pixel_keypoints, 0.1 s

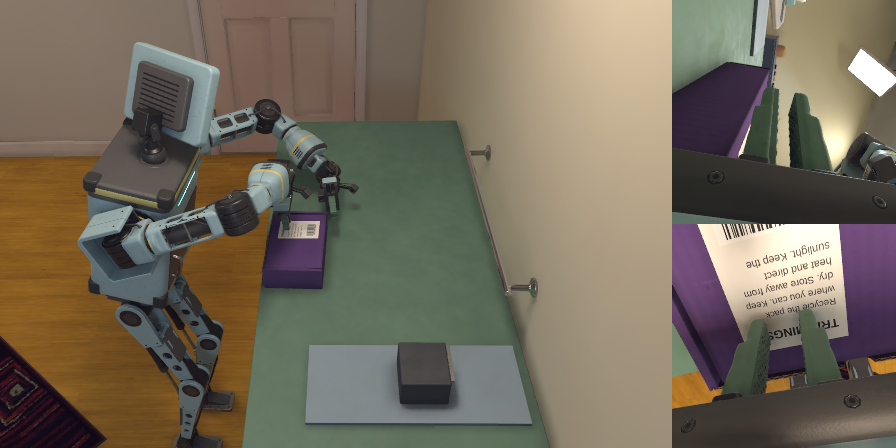R -159 -3 2098, 7 77 64, -5 64 -77, 24. L -7 -35 2118, 10 68 -73, -8 -72 -68, 10. Base. Camera 1435, -1 -77 -64

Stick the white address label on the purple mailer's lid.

R456455500460493500458506500 L503444501507473501507484501 B500500500
